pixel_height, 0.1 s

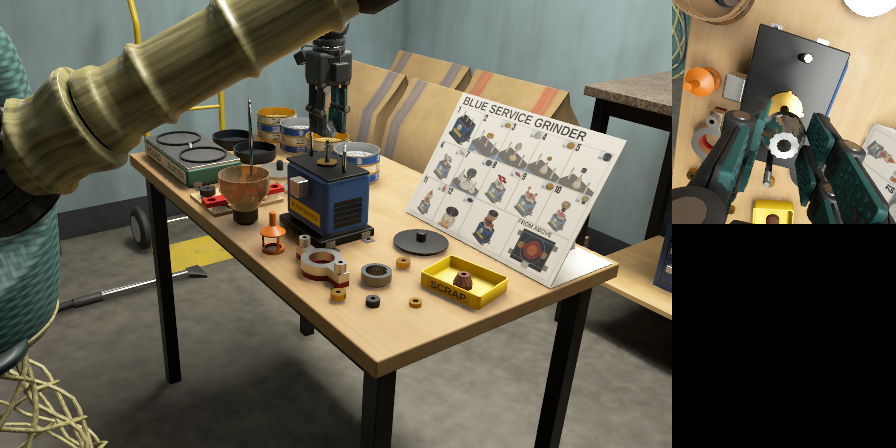R -8 374 1314, 0 100 0, 83 0 56, 33. Base. Camera 611, 1 41 91, 100 -2 0

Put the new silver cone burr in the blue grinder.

R327125232500500500496 B500500500
